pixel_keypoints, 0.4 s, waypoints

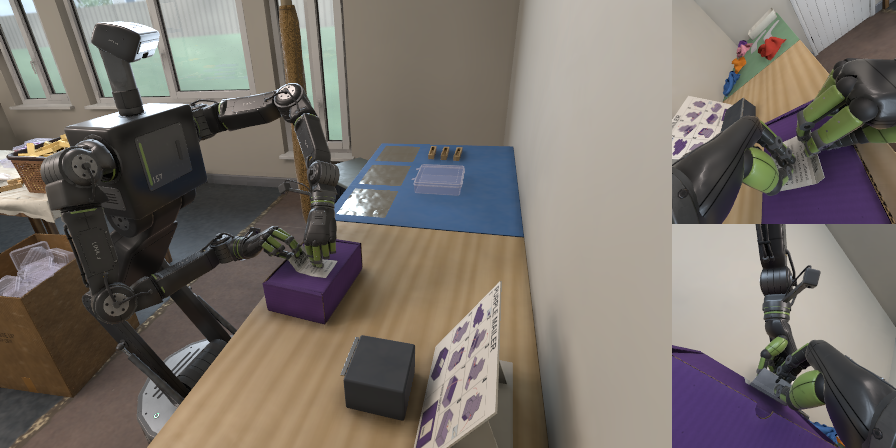R -100 77 1047, 86 48 -18, 30 -75 -59, 0, tips 15 38 124, 24 52 125, 6 52 125, -10 43 55, -22 42 51. L -47 99 1035, 8 89 45, 15 -46 87, 0, tips 13 -34 122, 23 -44 123, 5 -48 124, -10 -42 58, -21 -41 53. Base. Camera 658, -8 -88 -46

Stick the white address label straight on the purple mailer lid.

R421509500458549503461537497t501493499i500509500m500509500r500498504l500499503 L476497504481557504480563504t505469487i497508495m499513492r500500499l500500500 B500500500
